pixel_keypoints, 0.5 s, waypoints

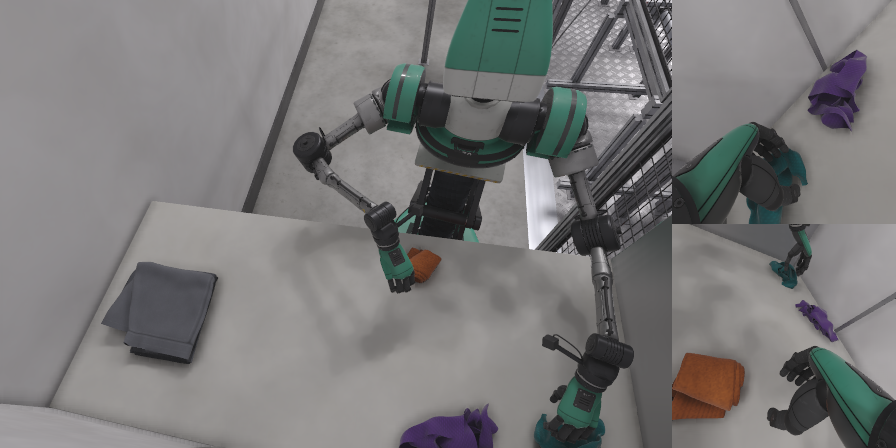R 178 141 1060, 5 43 90, 45 80 -40, 49, tips 15 15 124, 21 79 125, 4 79 125, -12 79 122, -27 81 109. L 508 442 881, 4 56 83, 43 -76 49, 48, tips 14 -15 125, 21 -78 126, 4 -79 125, -12 -79 121, -28 -81 109. Base. Camera 1950, -8 -49 -87

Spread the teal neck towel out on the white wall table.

R567551502556559500567586503t500500500i500500500m500500500r500500500l500500500 L726796546708774545702821551t500500500i500500500m500500500l500500500 B500500500
